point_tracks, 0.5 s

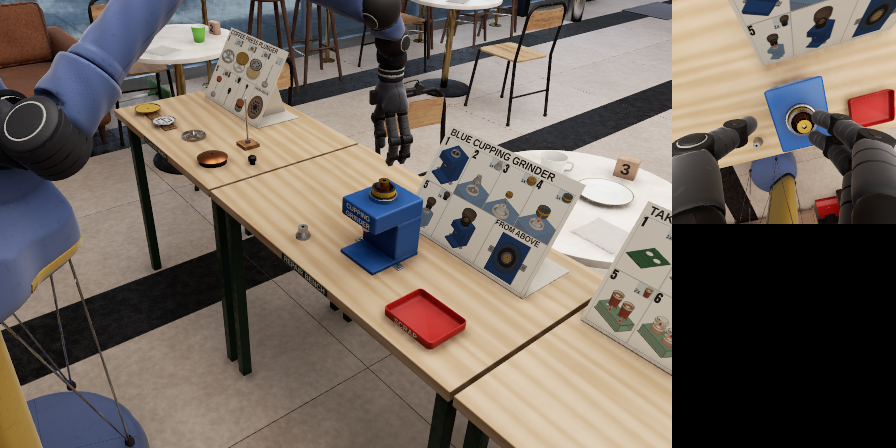R 128 -184 1456, 2 83 55, 32 52 -79, 70, tips 0 -47 177, 15 46 178, -15 45 178. Base. Camera 1683, 2 -84 -53
0: (389.1, 101.0, 1.389)
1: (380.3, 139.9, 1.491)
2: (394.7, 155.4, 1.420)
3: (0.000, -0.047, 0.177)
4: (0.015, 0.046, 0.178)
5: (-0.015, 0.045, 0.178)
base: (0.000, 0.000, 0.000)

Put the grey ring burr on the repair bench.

0: (386.5, 116.6, 1.368)
1: (376.2, 155.5, 1.469)
2: (390.4, 171.9, 1.397)
5: (-0.015, 0.046, 0.178)
